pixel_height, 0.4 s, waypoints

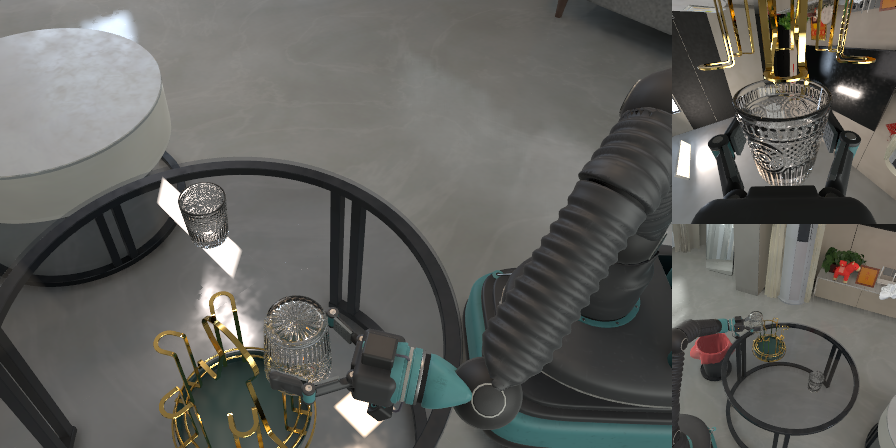R -49 628 378, -97 0 25, -25 0 -97, 78. Camera 855, 1 74 68, 100 -1 0

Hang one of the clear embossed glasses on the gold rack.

R289369172500500500483
